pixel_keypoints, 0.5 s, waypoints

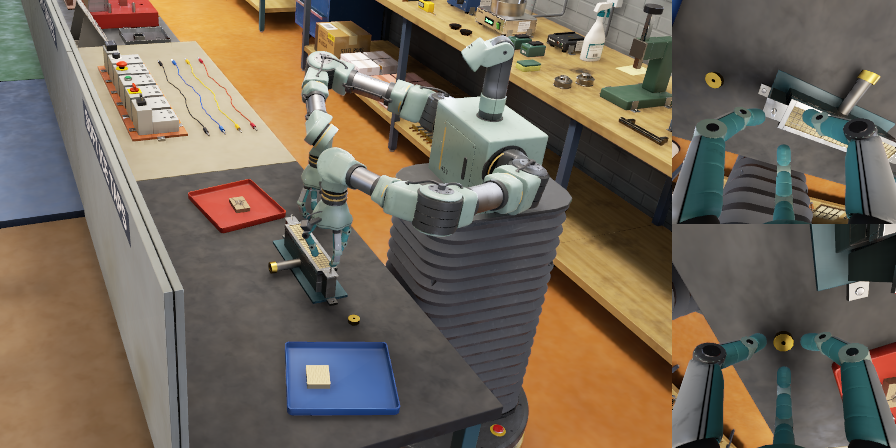R -56 -36 2135, -7 86 51, -94 -23 26, 45, tips 0 -31 146, 26 15 146, -26 15 147. L -17 72 1817, -8 85 51, -97 -18 15, 50, tips 0 33 146, 29 -16 146, -29 -17 146. Base. Camera 1109, 7 -86 -51

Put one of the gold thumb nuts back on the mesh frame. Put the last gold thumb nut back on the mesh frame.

R482423500491484500468475501t500500500i500500500m500500500 L519519460502585456527584467t500497499i497502499m503502500 B500500500
